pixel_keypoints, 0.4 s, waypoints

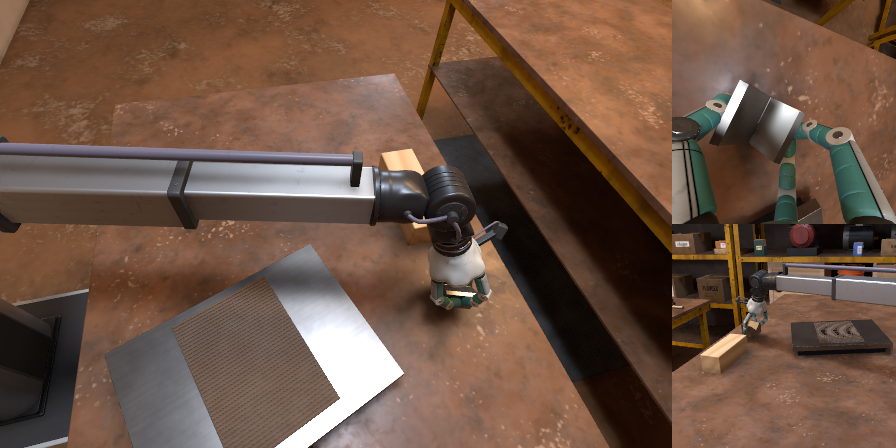R 230 133 665, 31 69 65, -9 71 -70, 49, tips 0 -70 146, 7 12 143, -9 11 143. Camera 677, 4 -57 -82

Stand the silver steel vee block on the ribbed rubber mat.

R626522431629571434634609445t500528501i499480493m504481492
